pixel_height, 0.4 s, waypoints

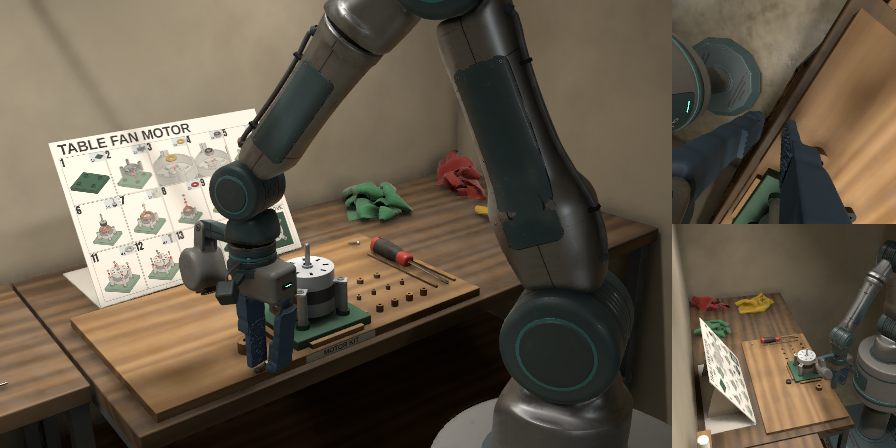R -119 537 921, 0 100 0, -77 0 63, 26. Base. Camera 579, -1 35 94, 100 2 0

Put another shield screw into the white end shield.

R262353045499438498501 B500501500
